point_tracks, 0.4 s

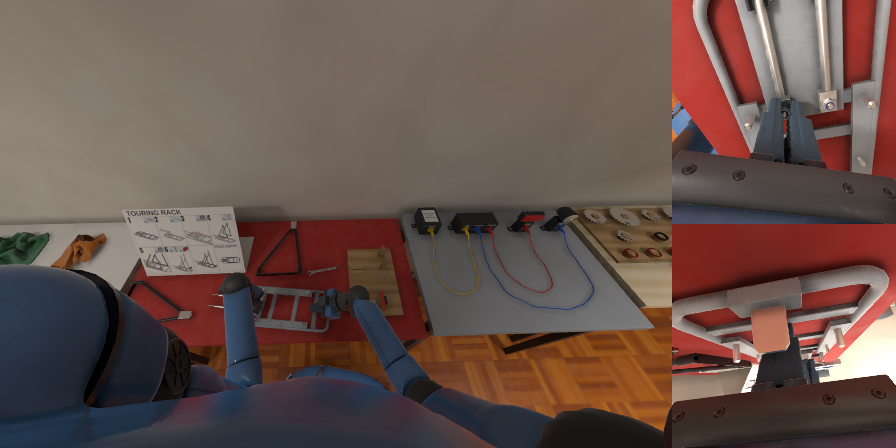R -84 326 862, -70 40 59, -8 78 -62, 0. L -303 322 852, 0 62 79, 45 -70 55, 9. Base. Camera 902, 0 -62 -78
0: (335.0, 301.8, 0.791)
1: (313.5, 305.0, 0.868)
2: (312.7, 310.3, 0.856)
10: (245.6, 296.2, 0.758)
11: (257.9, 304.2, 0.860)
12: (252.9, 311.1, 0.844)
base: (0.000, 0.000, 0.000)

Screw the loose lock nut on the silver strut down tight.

0: (334.7, 302.4, 0.795)
1: (313.6, 305.6, 0.873)
2: (312.8, 310.9, 0.860)
10: (245.6, 295.7, 0.760)
11: (259.1, 302.3, 0.866)
12: (251.4, 312.7, 0.842)
